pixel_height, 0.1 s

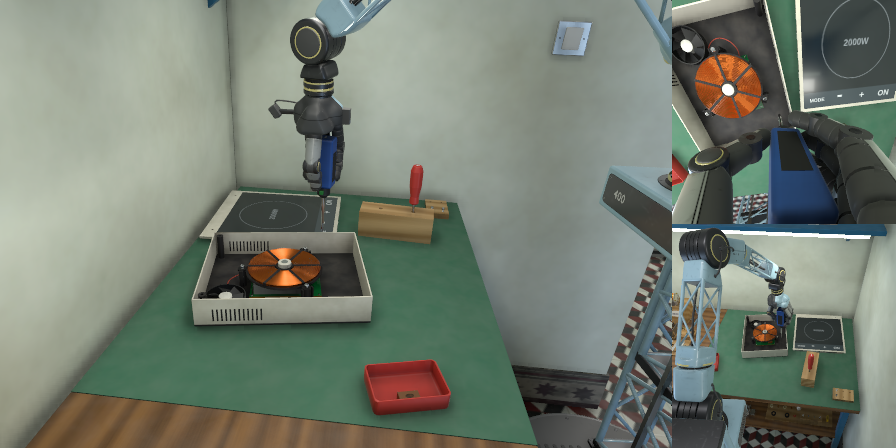R -23 340 956, 3 100 9, 20 -9 97, 36, tips 0 -28 175, 30 14 173, 0 31 178, -30 30 178. Base. Camera 557, 2 43 90, 100 -4 0

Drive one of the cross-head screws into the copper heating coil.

R307181209500500501486t500526489i500499500m500479494r500481495 B500500500
